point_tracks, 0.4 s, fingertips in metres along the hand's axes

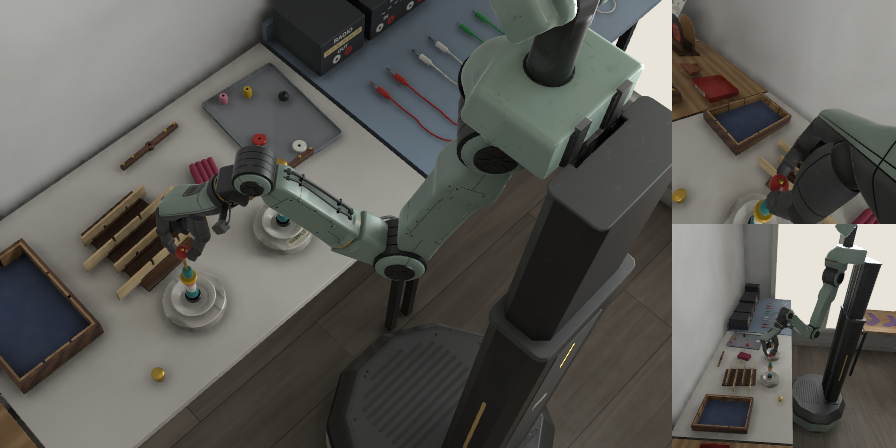R -288 46 1716, -13 72 68, -92 -34 18, 11, tips 20 34 149, 21 74 150, 9 54 76, -14 51 68. Base. Camera 1726, 2 -52 -85
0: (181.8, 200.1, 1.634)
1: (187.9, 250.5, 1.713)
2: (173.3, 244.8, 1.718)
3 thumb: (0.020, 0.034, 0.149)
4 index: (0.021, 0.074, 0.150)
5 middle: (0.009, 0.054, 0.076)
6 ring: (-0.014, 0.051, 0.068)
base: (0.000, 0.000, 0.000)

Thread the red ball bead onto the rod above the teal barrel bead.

0: (191.9, 205.3, 1.692)
1: (188.2, 260.1, 1.751)
2: (178.9, 256.4, 1.755)
3 thumb: (0.020, 0.044, 0.146)
4 index: (0.022, 0.065, 0.147)
6 ring: (-0.013, 0.051, 0.068)
base: (0.000, 0.000, 0.001)
